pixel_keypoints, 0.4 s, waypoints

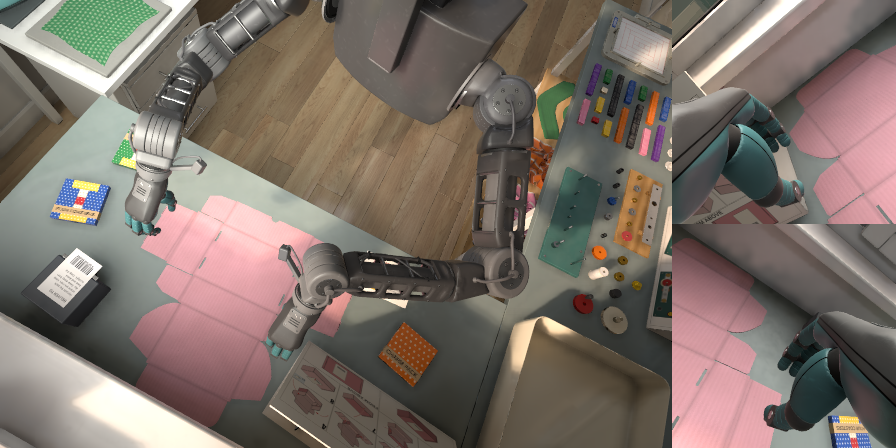R -383 -14 888, -9 29 95, -51 81 -30, 43, tips 15 19 124, 21 76 125, 4 78 125, -12 80 122. L -104 214 831, -10 30 95, 51 -81 31, 42, tips 15 -19 124, 21 -76 125, 4 -78 125, -12 -80 122. Base. Camera 1814, 13 -34 -93

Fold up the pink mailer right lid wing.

R304538519332535518314575516t500495500i500504500m500501500r500500500 L447664580456643570441687570t500505500i500496500m500498500r500500500
